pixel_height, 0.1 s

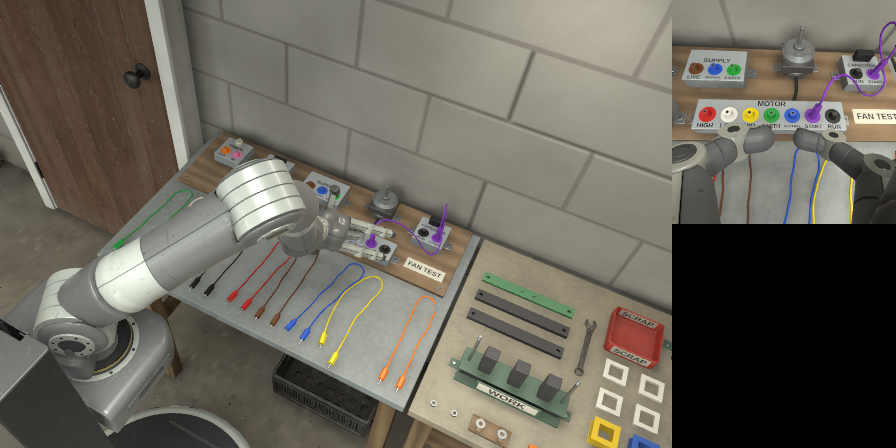R 84 1132 938, 38 67 64, 87 -2 -49, 17, tips 0 -21 158, 30 125 157, 0 19 160, -30 124 157. Base. Camera 1289, 5 77 64, 100 -6 0

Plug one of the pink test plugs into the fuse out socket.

R315224155484496509501t500500500i500500500m500500500r500500500 B500500500
